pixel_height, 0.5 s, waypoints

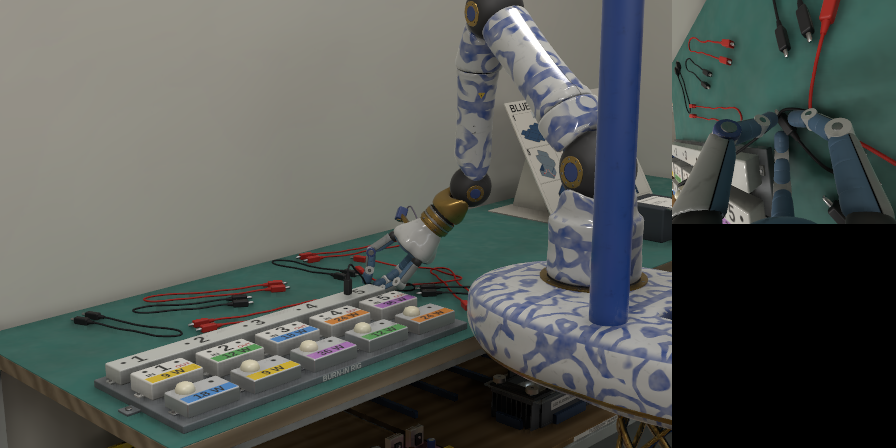R 64 583 1877, -68 73 5, 73 68 -6, 17, tips 0 -17 147, 15 5 145, -15 5 145. Base. Camera 599, 0 24 97, 100 2 0

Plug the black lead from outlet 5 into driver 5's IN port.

R374285012500499500483t500513495i488496496m513496495 B500500500
